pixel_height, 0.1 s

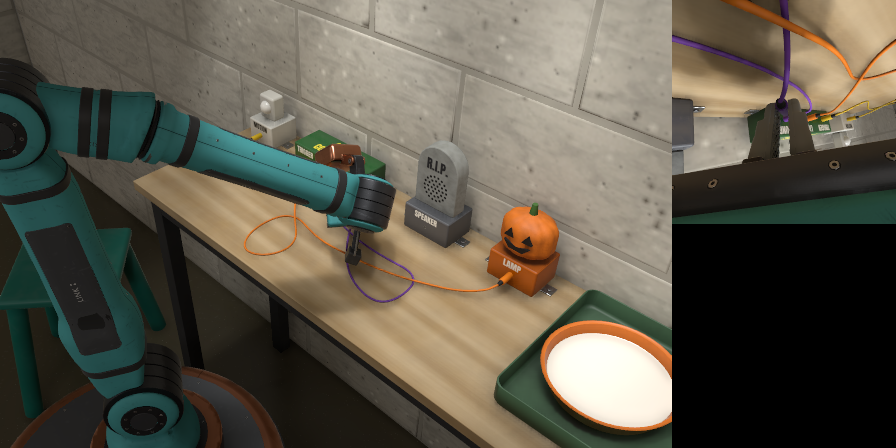R 28 821 1080, -10 68 73, -99 0 -13, 11. Camera 871, 0 61 79, 100 0 0

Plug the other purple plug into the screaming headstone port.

R361218053500521500489
